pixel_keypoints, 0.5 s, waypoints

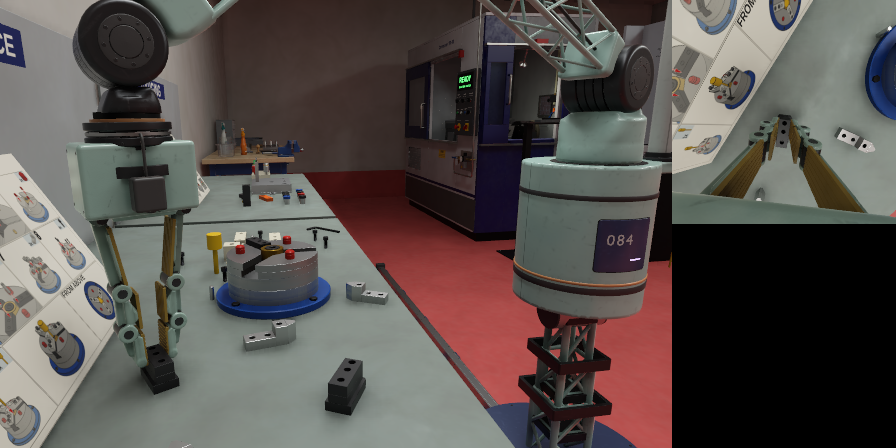R -225 142 558, 1 98 22, 80 -14 59, 22. Camera 307, -1 -98 -22

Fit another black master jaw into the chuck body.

R354436572350576571371567566
